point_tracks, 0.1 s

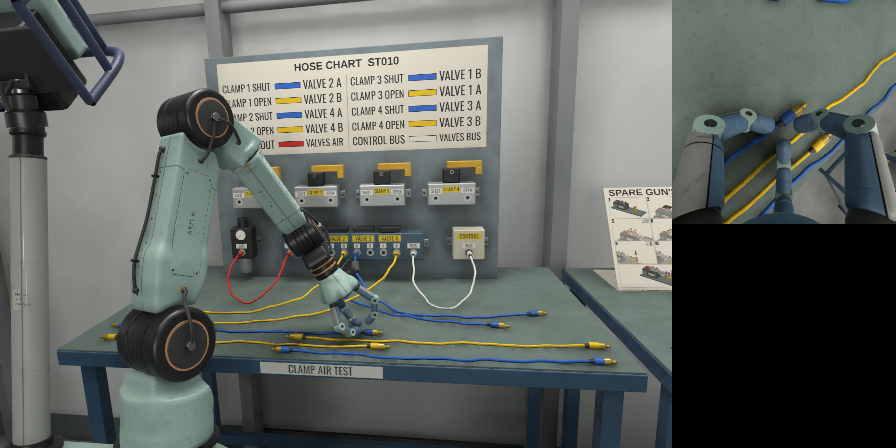R 61 237 1072, 53 84 12, 33 -8 -94, 24, tips 0 -20 132, 18 10 133, -17 10 133. Base. Camera 463, -4 -98 -19
0: (333.8, 283.3, 1.058)
1: (358.2, 325.2, 1.092)
2: (365.5, 327.7, 1.051)
3: (0.000, -0.020, 0.132)
4: (0.018, 0.010, 0.133)
5: (-0.017, 0.010, 0.133)
base: (0.000, 0.000, 0.000)

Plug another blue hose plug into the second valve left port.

0: (335.0, 285.2, 1.057)
1: (359.4, 326.7, 1.093)
2: (366.8, 329.6, 1.050)
5: (-0.018, 0.009, 0.132)
